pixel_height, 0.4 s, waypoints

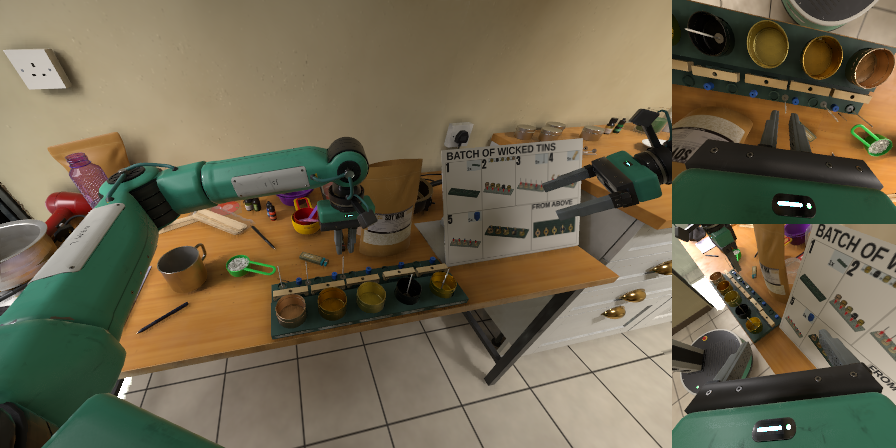R 448 284 443, -72 64 27, 35 0 94, 100. L 19 406 430, 0 100 0, -98 0 -20, 16. Base. Head 18 38. Camera 517, 0 62 79, 100 0 0

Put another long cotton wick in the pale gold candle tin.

R556198233 L342256081500500500500 B500500500 E499500
